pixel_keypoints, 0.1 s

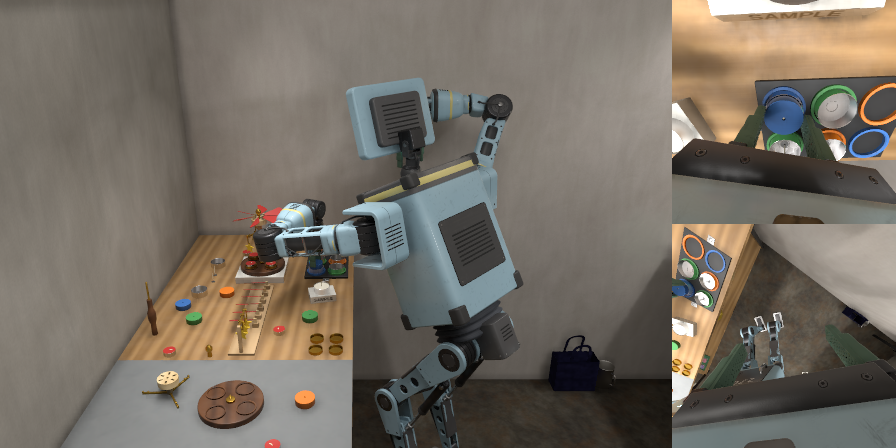R 284 -240 2133, 3 93 38, 73 -28 63, 110. L -77 139 2109, 3 93 37, 29 -36 88, 51. Base. Camera 1779, -3 -93 -38

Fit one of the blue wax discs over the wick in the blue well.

R573359500 L478512502482551499477561504 B500500500
